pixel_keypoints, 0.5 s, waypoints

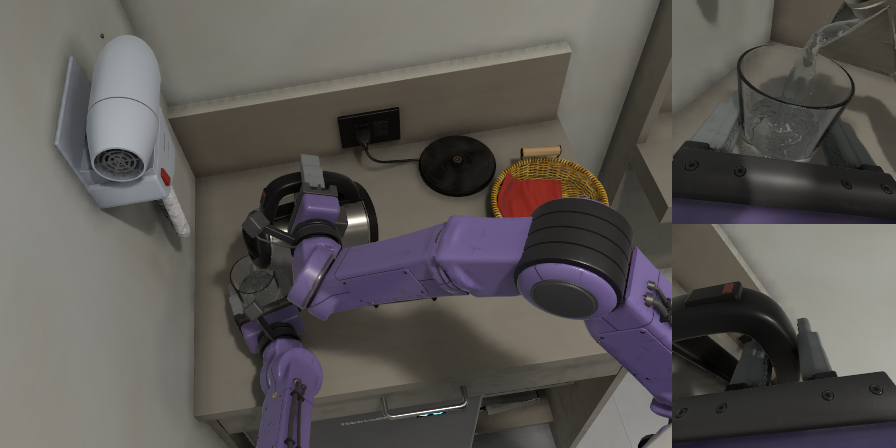R -44 -77 971, -12 -73 67, 27 -67 -69, 29. L -137 105 1137, -34 -61 72, 92 -36 12, 76. Camera 1023, -11 -56 -82

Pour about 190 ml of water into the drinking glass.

R474512492464434489470406494 L439663498445574497397603498
